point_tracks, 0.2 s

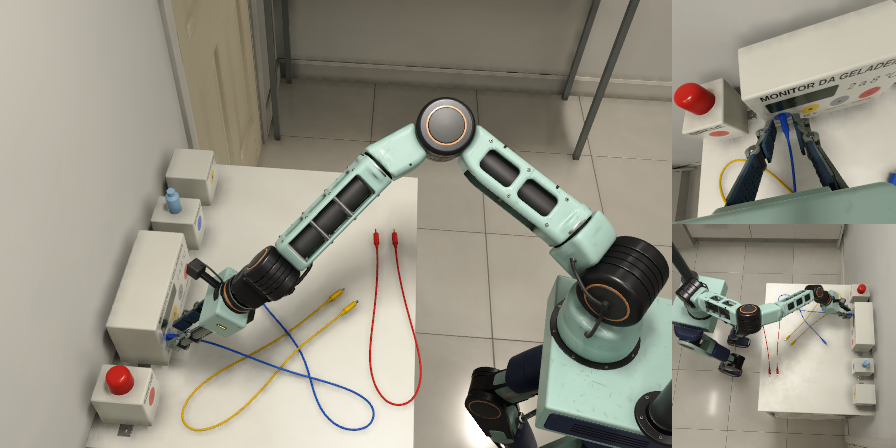R -283 199 1286, -65 43 62, 10 -76 64, 31. Base. Camera 1184, 1 -64 -77
0: (216.0, 308.4, 1.211)
1: (176.7, 343.8, 1.270)
2: (183.5, 320.0, 1.302)
base: (0.000, 0.000, 0.000)

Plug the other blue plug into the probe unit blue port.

0: (226.9, 306.0, 1.196)
1: (184.6, 336.6, 1.259)
2: (194.0, 313.1, 1.290)
